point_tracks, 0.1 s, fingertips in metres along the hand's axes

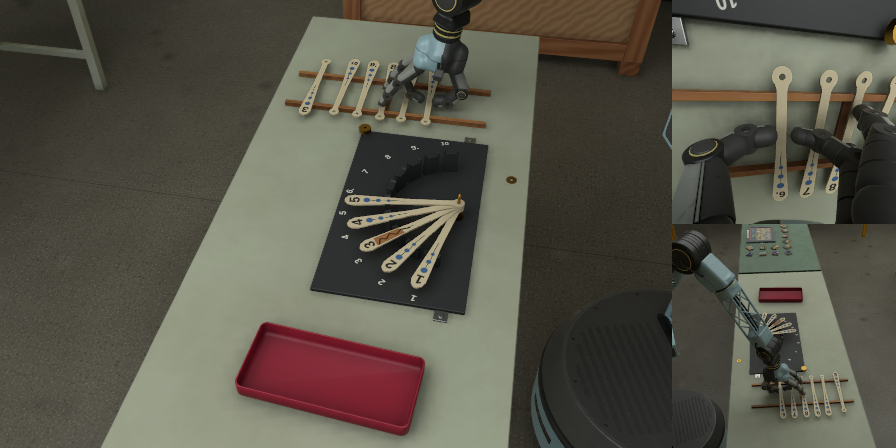R 208 -276 1664, -13 67 73, -97 -25 6, 15, tips 0 -20 158, 30 97 175, 0 18 161, -30 98 174. Camera 1008, -4 -70 -71
0: (439.0, 56.8, 1.577)
1: (434.4, 103.0, 1.663)
2: (419.2, 99.3, 1.665)
3 thumb: (0.000, -0.020, 0.158)
4 index: (0.030, 0.097, 0.175)
5 middle: (0.000, 0.018, 0.161)
6 ring: (-0.030, 0.098, 0.174)

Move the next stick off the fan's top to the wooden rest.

0: (439.5, 52.1, 1.567)
1: (435.8, 99.0, 1.653)
2: (418.7, 95.0, 1.655)
3 thumb: (0.000, -0.023, 0.158)
4 index: (0.030, 0.120, 0.161)
5 middle: (0.000, 0.020, 0.160)
6 ring: (-0.030, 0.119, 0.162)
